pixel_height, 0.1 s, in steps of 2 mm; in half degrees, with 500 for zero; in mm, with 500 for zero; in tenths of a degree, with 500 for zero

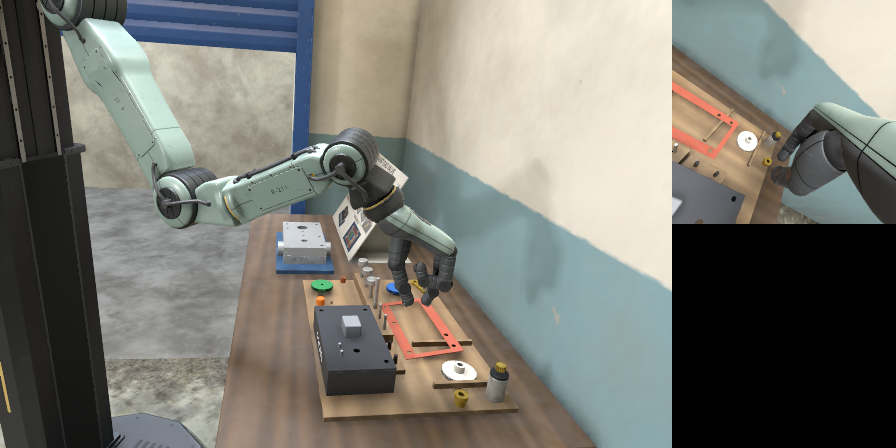R 159 347 673, 3 100 -6, 100 -3 6, 2, tips 20 41 148, 22 71 150, 8 52 89, -13 48 79. Base. Camera 1343, 2 32 95, 100 -7 0

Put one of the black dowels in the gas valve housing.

R412299490496530499503t500498501i500502501m500500501r500500501 B500500500
